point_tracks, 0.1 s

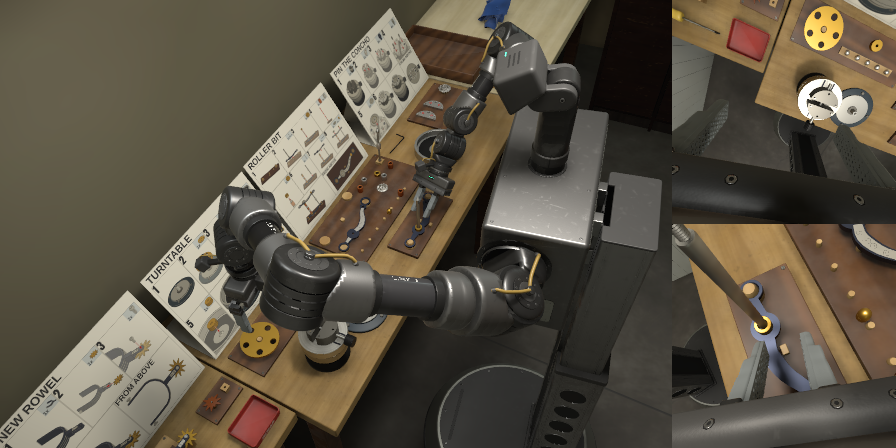R 252 -41 1798, -35 88 31, -72 -46 51, 34. L -160 164 1257, 12 65 75, 36 -73 58, 110. Base. Camera 2261, -12 -65 -75
0: (436.1, 172.5, 1.762)
1: (427.2, 213.5, 1.785)
2: (412.7, 205.3, 1.812)
10: (244.5, 267.6, 1.167)
11: (270.9, 277.5, 1.294)
12: (243.9, 328.3, 1.219)
base: (0.000, 0.000, 0.000)

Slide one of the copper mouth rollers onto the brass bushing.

0: (429.3, 160.8, 1.789)
1: (418.1, 200.6, 1.815)
2: (405.2, 191.8, 1.845)
10: (244.2, 267.8, 1.167)
11: (270.6, 277.7, 1.295)
12: (243.6, 328.4, 1.219)
